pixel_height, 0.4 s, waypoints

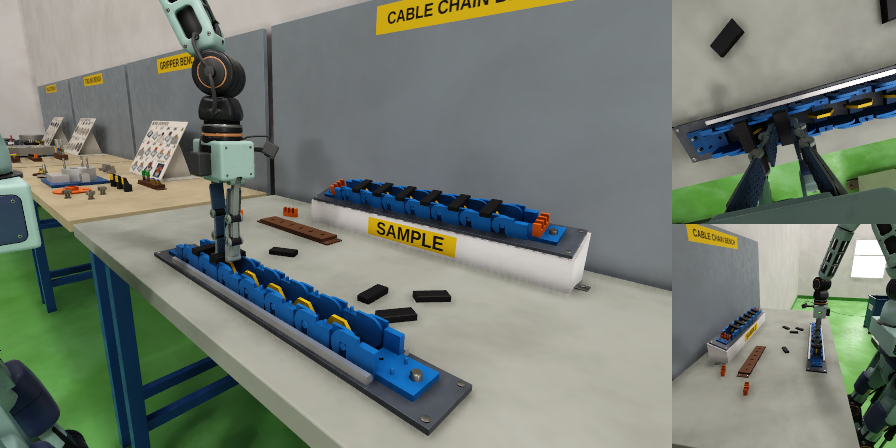R -185 215 625, -1 100 -1, 71 0 -71, 22. Base. Camera 282, 1 26 97, 100 -2 0

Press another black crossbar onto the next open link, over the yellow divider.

R227253055500500500478 B500500500
